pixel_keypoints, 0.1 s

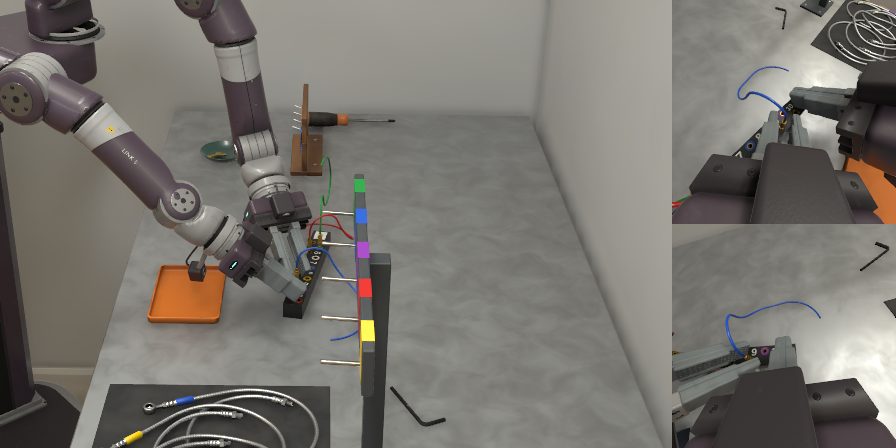R -63 101 1727, 78 58 23, -9 47 -88, 0. L -64 71 1773, 31 88 -35, -91 18 -37, 19. Camera 952, 2 -88 -47

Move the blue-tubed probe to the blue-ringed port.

R394537503455600504454610504 L438468499
